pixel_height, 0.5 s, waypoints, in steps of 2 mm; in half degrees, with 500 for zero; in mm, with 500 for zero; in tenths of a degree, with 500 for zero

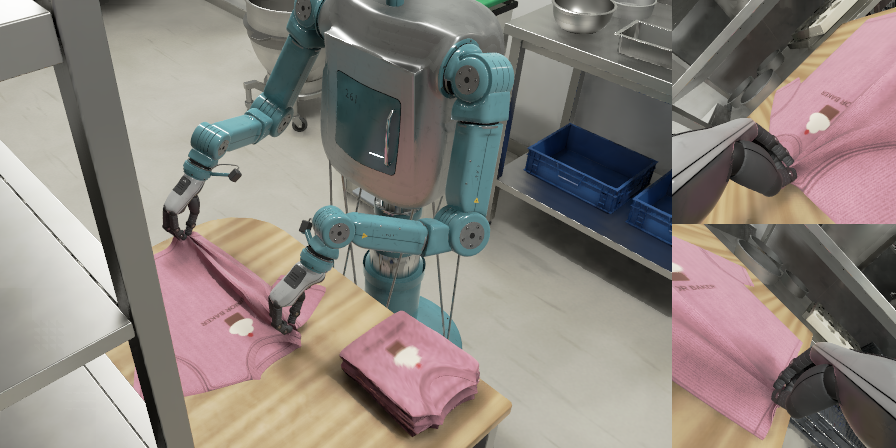R -344 1007 1239, 0 100 0, -74 0 -67, 0, tips 17 45 122, 21 58 125, 4 55 123. L -90 1007 957, 0 100 0, 74 0 67, 1, tips 16 -42 122, 21 -58 125, 4 -57 124. Base. Camera 1848, 0 62 78, 100 0 0

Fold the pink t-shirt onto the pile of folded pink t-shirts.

R181224432499501500501t501519491i499484494m500495498 L285315431500500500499t502480491i499516494m501508497 B500500500
